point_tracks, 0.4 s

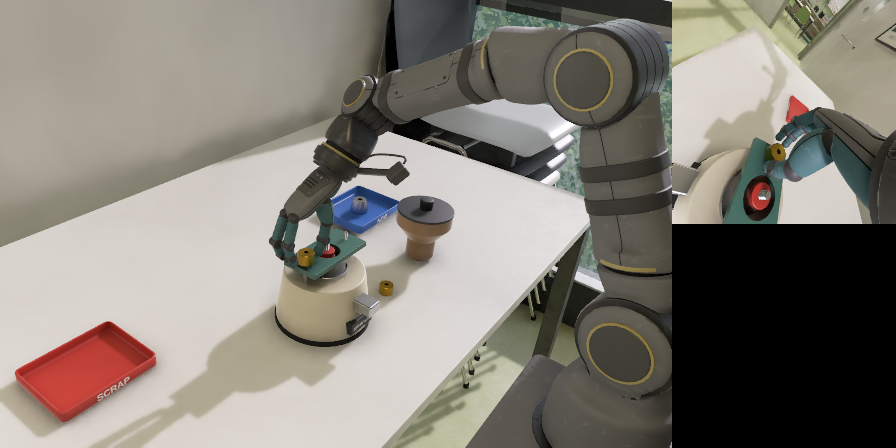R -42 39 845, -5 86 50, -82 25 -52, 31, tips 13 17 105, 20 61 105, 5 60 105. Base. Camera 1334, 6 -86 -50
0: (306.5, 172.1, 0.784)
1: (319.4, 246.6, 0.858)
2: (288.0, 256.9, 0.832)
3: (0.013, 0.017, 0.105)
4: (0.020, 0.061, 0.105)
5: (0.005, 0.060, 0.105)
base: (0.000, 0.000, 0.000)

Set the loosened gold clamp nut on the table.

0: (307.9, 172.3, 0.785)
1: (323.0, 255.8, 0.839)
2: (287.7, 248.6, 0.850)
5: (0.006, 0.061, 0.105)
